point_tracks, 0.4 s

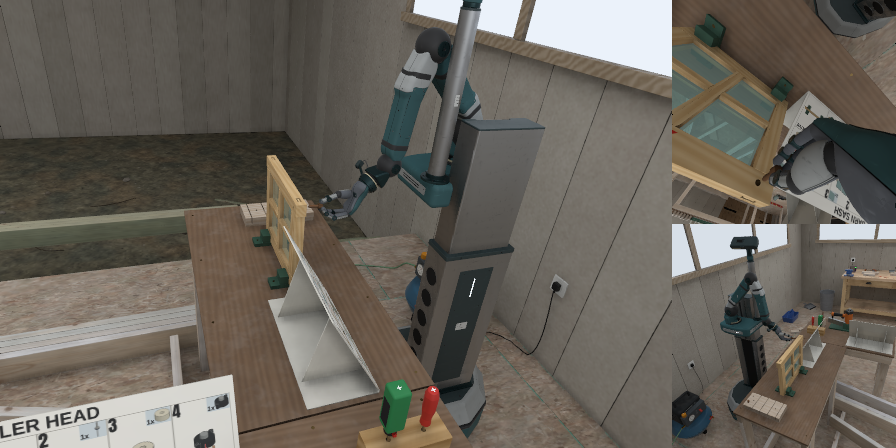R -37 -57 1386, -93 9 -34, -1 96 29, 7, tips 14 36 125, 22 60 126, 4 56 125. Base. Camera 929, 9 -87 -49
0: (359.2, 201.0, 1.427)
1: (322.7, 199.7, 1.382)
2: (322.7, 208.3, 1.390)
3: (0.014, 0.036, 0.125)
4: (0.022, 0.060, 0.126)
5: (0.004, 0.056, 0.125)
base: (0.000, 0.000, 0.000)

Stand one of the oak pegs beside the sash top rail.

0: (358.1, 200.3, 1.423)
1: (321.3, 200.5, 1.380)
2: (321.4, 207.0, 1.386)
3: (0.013, 0.045, 0.123)
4: (0.022, 0.054, 0.124)
5: (0.004, 0.051, 0.122)
base: (0.000, 0.000, 0.001)
